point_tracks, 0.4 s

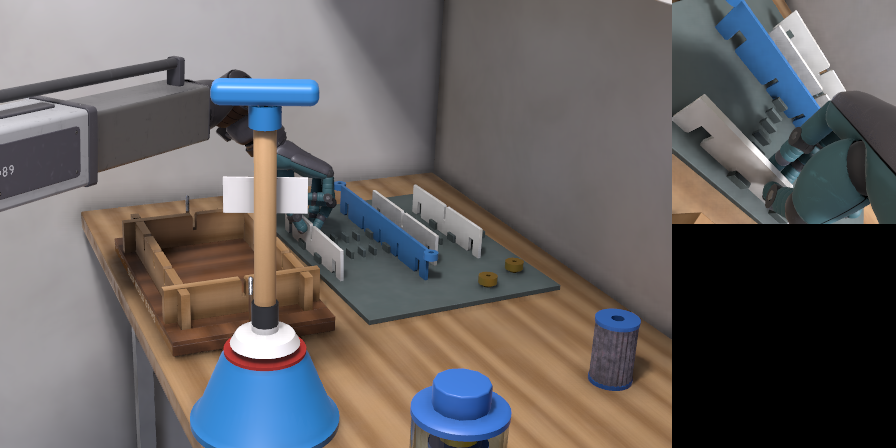R -41 -1 1711, 9 99 14, 91 -14 39, 4, tips 15 37 122, 24 55 121, 7 56 122, -9 32 78, -18 32 70. Base. Camera 683, 2 -93 -37
0: (300.8, 144.2, 1.694)
1: (300.8, 223.4, 1.707)
2: (315.0, 221.3, 1.716)
3: (0.015, 0.037, 0.122)
4: (0.024, 0.055, 0.121)
5: (0.007, 0.056, 0.122)
6: (-0.009, 0.032, 0.078)
7: (-0.018, 0.032, 0.070)
base: (0.000, 0.000, 0.000)

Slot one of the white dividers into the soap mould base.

0: (301.0, 140.5, 1.692)
1: (302.1, 219.7, 1.706)
2: (314.1, 218.0, 1.713)
3: (0.017, 0.053, 0.116)
4: (0.023, 0.051, 0.120)
5: (0.006, 0.048, 0.120)
6: (-0.009, 0.031, 0.074)
7: (-0.017, 0.031, 0.066)
